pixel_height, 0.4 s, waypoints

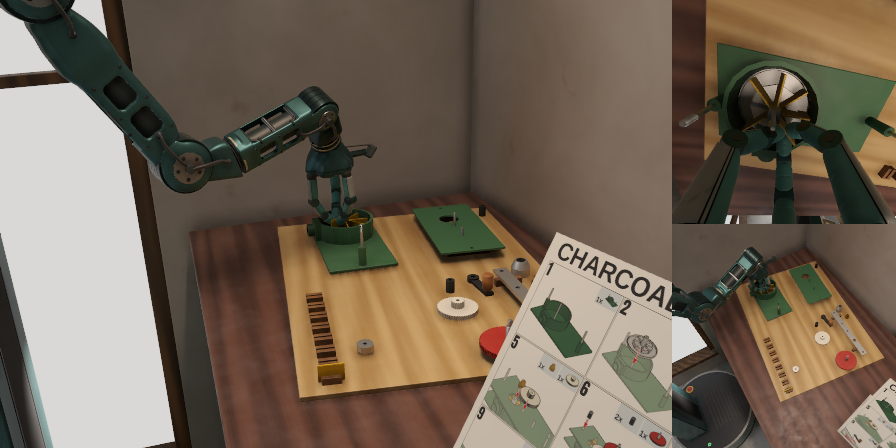R -27 498 1308, 5 100 -4, -14 -3 -99, 0, tips 0 -8 150, 9 5 153, -6 3 151. Base. Camera 562, -2 37 93, 100 5 0

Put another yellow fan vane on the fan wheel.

R335220055499495498499t500506497i485491491m512493492 B500500500
